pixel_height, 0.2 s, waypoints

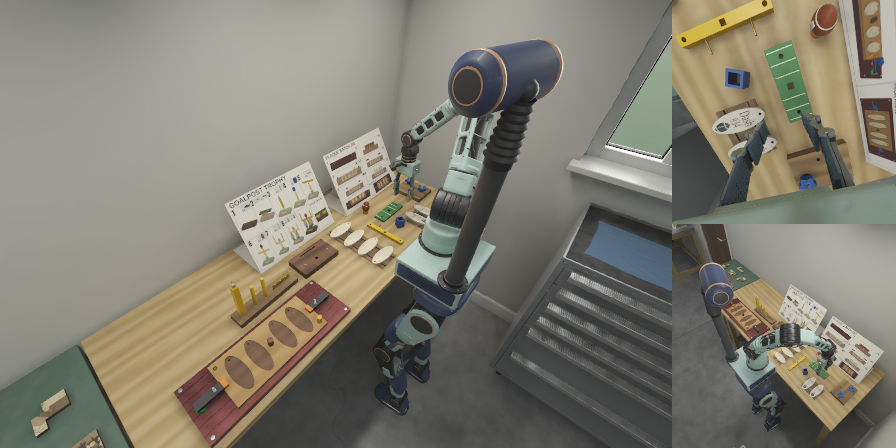R 312 844 1202, 0 100 0, -69 0 72, 60. Base. Camera 942, 0 65 76, 100 0 0

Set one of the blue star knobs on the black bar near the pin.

R410187099501502499500 B500500500
